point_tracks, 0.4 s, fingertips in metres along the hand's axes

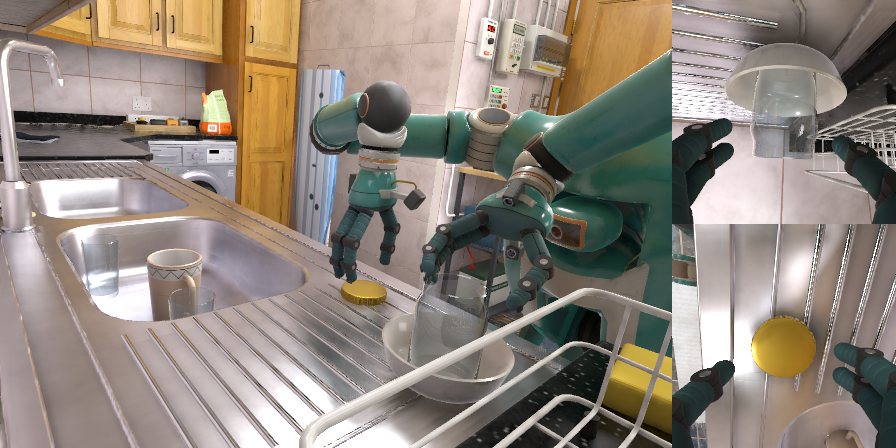R 48 60 671, -9 96 26, -65 14 -74, 84, tips 0 -51 146, 12 50 147, -12 50 147. L 154 65 486, -60 67 -45, 74 23 -63, 85, tips 0 51 146, 12 -52 147, -12 -52 147. Camera 417, 9 -96 -26
0: (374.4, 185.9, 0.640)
1: (384.7, 255.1, 0.710)
2: (344.3, 269.3, 0.632)
3 thumb: (0.000, -0.051, 0.146)
4 index: (0.012, 0.050, 0.147)
5 middle: (-0.012, 0.050, 0.147)
10: (515.2, 211.2, 0.540)
11: (518.9, 296.8, 0.453)
12: (430.8, 266.8, 0.520)
13 thumb: (0.000, 0.051, 0.146)
14 index: (0.012, -0.052, 0.147)
15 middle: (-0.012, -0.052, 0.147)

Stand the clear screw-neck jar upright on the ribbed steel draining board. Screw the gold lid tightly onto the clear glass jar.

0: (372.3, 211.1, 0.650)
1: (380.5, 277.7, 0.716)
2: (345.3, 292.4, 0.647)
3 thumb: (0.000, -0.047, 0.146)
4 index: (0.012, 0.041, 0.147)
5 middle: (-0.012, 0.041, 0.147)
10: (500.2, 239.3, 0.520)
11: (498.5, 333.7, 0.434)
12: (413.6, 299.3, 0.497)
13 thumb: (0.000, 0.050, 0.146)
14 index: (0.012, -0.047, 0.147)
15 middle: (-0.012, -0.047, 0.147)
